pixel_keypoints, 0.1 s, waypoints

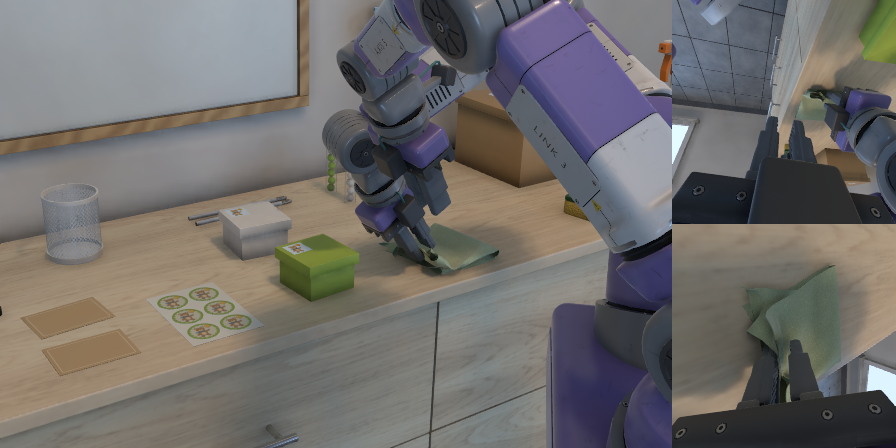R 123 32 1380, 44 63 63, 67 -71 24, 16. L 122 -33 1181, 34 67 66, -59 -40 70, 16. Camera 581, 1 -92 -38

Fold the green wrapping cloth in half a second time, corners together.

R540445511565537511580511511 L566357500
